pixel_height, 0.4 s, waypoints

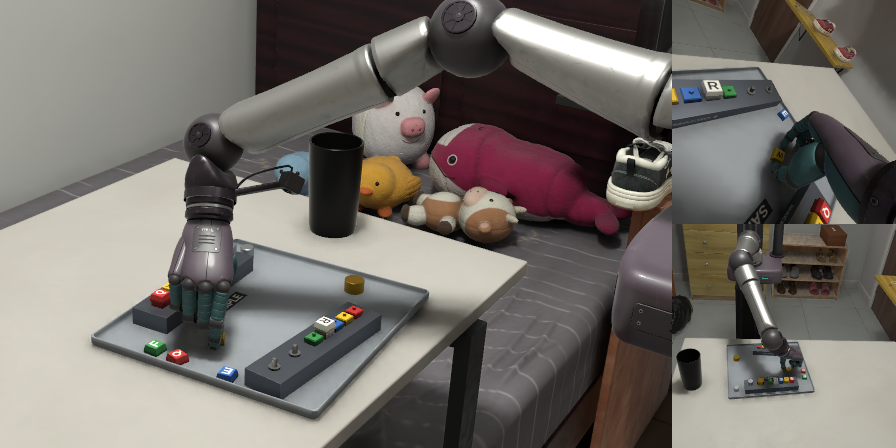R -118 654 1117, 0 100 0, 1 0 -100, 15, tips 15 26 124, 15 69 125, 6 43 74, -10 40 66, -21 39 59. Base. Camera 675, 2 41 91, 100 -5 0

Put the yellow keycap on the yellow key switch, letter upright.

R215331020500500500493t500505500i500496500m500500500r500500499l500500500
